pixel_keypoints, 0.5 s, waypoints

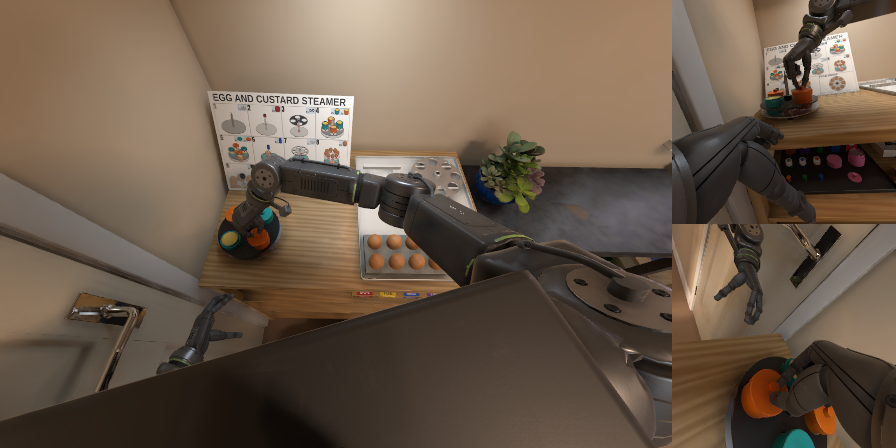R -225 25 619, -2 51 86, -88 41 -26, 2, tips 13 28 104, 14 47 105, 6 37 53, -8 36 47, -18 35 43. L -264 238 581, 48 4 88, 33 92 -22, 81, tips 13 10 103, 18 -89 104, 3 -90 105, -11 -90 102, -24 -88 86. Base. Head -15 60. Camera 631, 0 -50 -87

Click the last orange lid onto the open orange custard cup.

R403475499421510497417514501t500507499i501495498m500500503r500499502l501499502 L348662501402665501393606501 B500500500
